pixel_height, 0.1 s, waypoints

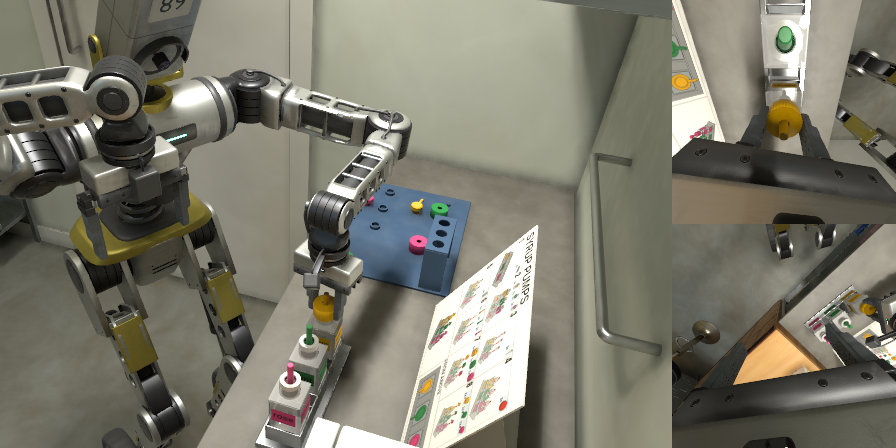R -237 516 650, 0 100 0, 75 0 67, 110. L 20 772 776, 0 100 0, -86 0 52, 42. Base. Camera 920, 3 60 80, 100 -5 0

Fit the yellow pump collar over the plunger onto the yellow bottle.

R142231404 L325307145500555500494 B500500500
